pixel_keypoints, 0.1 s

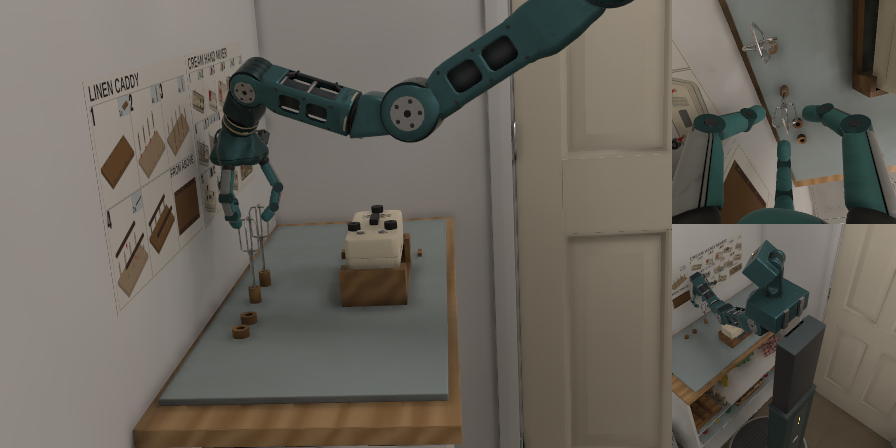R -156 -15 1518, 8 96 25, 61 15 -78, 51, tips 0 -34 153, 29 17 152, -29 17 152. Base. Camera 527, -8 -96 -25

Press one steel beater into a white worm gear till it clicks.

R405434509406530504421537515t500512500i490494500m509495500 B500500500
